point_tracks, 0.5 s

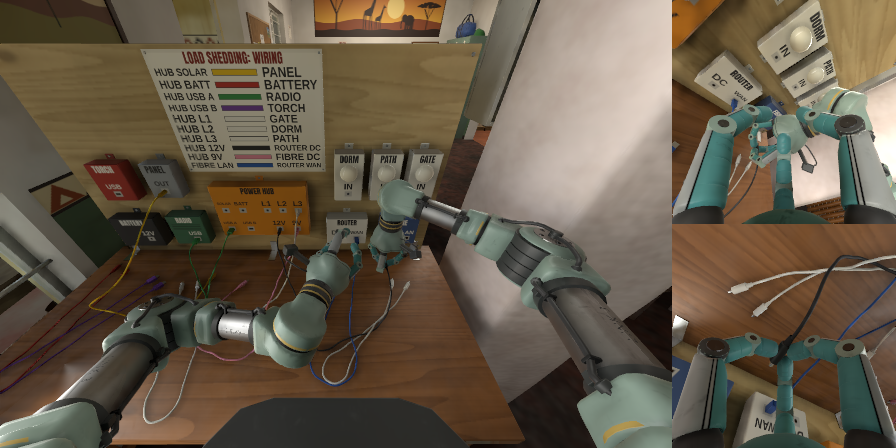R 142 125 676, 0 80 60, -99 8 -10, 10, tips 0 -16 132, 10 7 130, -9 6 130. L 21 41 532, 35 -55 76, 3 -80 -60, 33, tips 0 24 147, 21 -12 147, -21 -12 147. Base. Head 0 36. Camera 610, 0 -81 -59
0: (387.7, 233.8, 0.603)
1: (386.9, 263.9, 0.677)
2: (377.4, 264.8, 0.674)
3: (0.000, -0.016, 0.132)
4: (0.010, 0.007, 0.130)
5: (-0.009, 0.006, 0.130)
10: (324.4, 277.5, 0.441)
11: (344.6, 231.8, 0.516)
12: (343.4, 248.6, 0.548)
13: (0.000, 0.024, 0.147)
14: (0.021, -0.012, 0.147)
15: (-0.021, -0.012, 0.147)
base: (0.000, 0.000, 0.000)
head: (0.001, 0.628)

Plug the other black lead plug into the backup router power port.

0: (394.0, 209.0, 0.513)
1: (391.1, 248.4, 0.582)
2: (383.2, 246.5, 0.588)
3: (0.000, -0.010, 0.128)
4: (0.006, 0.003, 0.126)
5: (-0.005, 0.002, 0.126)
10: (361.5, 296.6, 0.430)
11: (378.1, 247.5, 0.504)
12: (379.2, 264.8, 0.532)
